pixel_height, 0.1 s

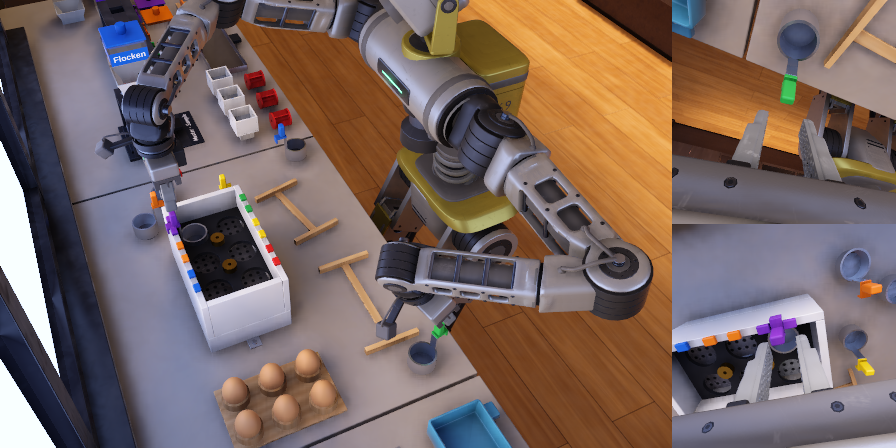R -312 871 922, 0 100 0, -42 0 91, 26. L 173 928 708, 40 87 29, -58 0 81, 33. Base. Camera 1070, 0 71 70, 100 0 0

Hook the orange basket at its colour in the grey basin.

R162190192500500500502 L439309142 B500500500
